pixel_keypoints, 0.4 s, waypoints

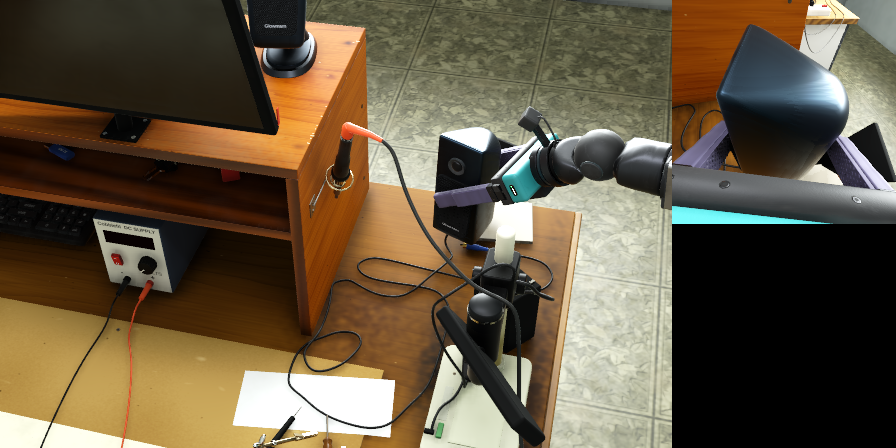R 204 -69 1591, -63 10 77, 61 -55 57, 101. Camera 1149, -4 -74 -67

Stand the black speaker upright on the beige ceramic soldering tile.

R686414508611458510647405506
